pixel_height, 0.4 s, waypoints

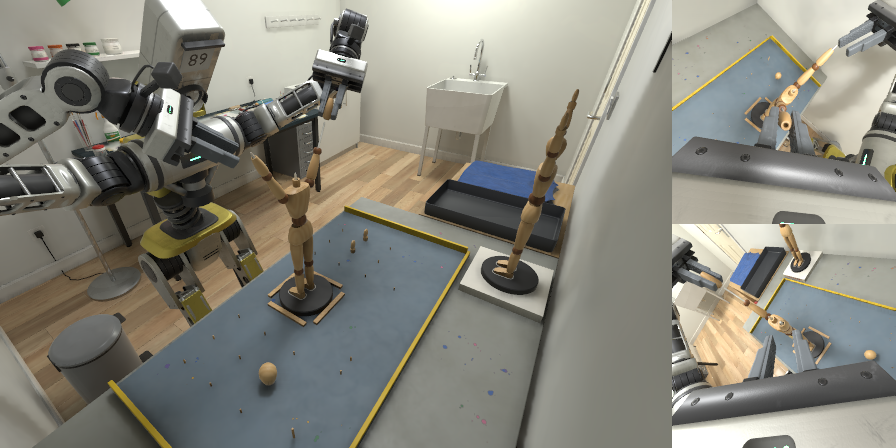R -180 199 519, 69 61 38, 21 34 -92, 25. L -19 183 712, -26 70 -66, -96 -23 14, 16. Base. Camera 643, -1 55 83, 100 2 0

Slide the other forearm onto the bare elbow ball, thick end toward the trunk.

R229152443499500500500 L326114454501500500484 B500500500
